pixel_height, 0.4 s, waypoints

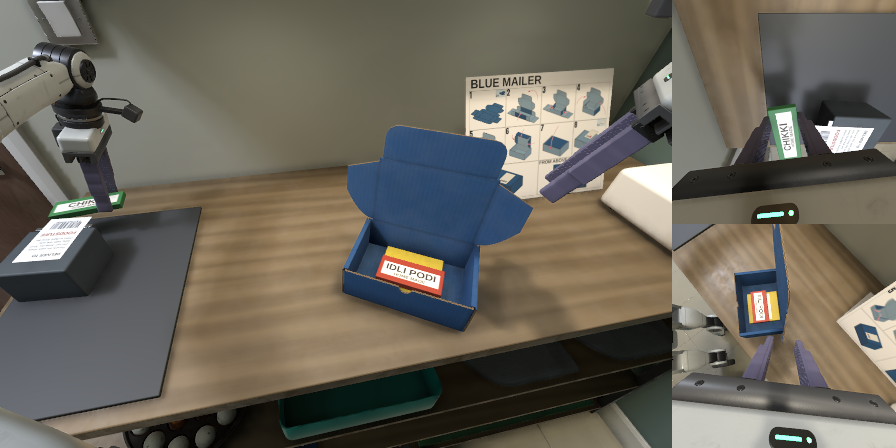R 316 244 358, -36 91 21, 60 5 80, 39. L -489 388 515, -20 98 -7, 32 0 -95, 49. Base. Head 20 42. Camera 474, 0 67 74, 100 0 0

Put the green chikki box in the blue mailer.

R556183229 L137189128500522500498 B500500500
